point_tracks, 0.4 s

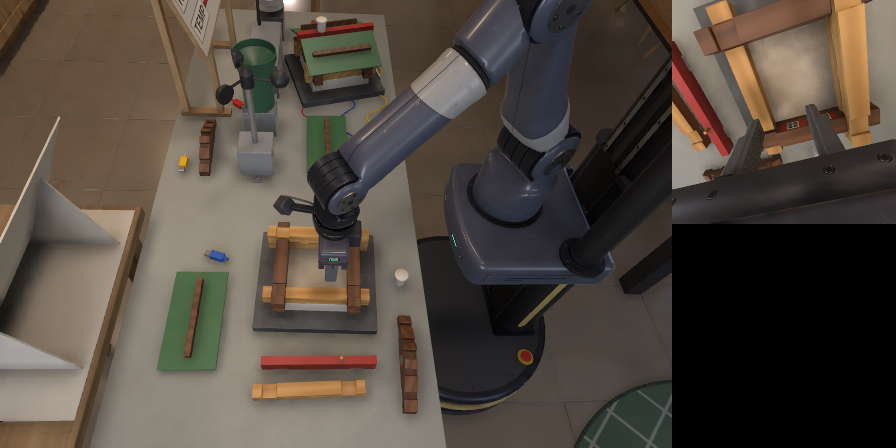R -9 69 812, -5 56 83, 0 -83 56, 47. Base. Camera 839, 5 -57 -82
0: (333.1, 223.7, 0.713)
1: (329.7, 277.5, 0.793)
2: (329.8, 244.9, 0.831)
base: (0.000, 0.000, 0.000)

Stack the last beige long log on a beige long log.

0: (330.4, 283.2, 0.677)
1: (327.4, 333.4, 0.757)
2: (326.8, 296.7, 0.795)
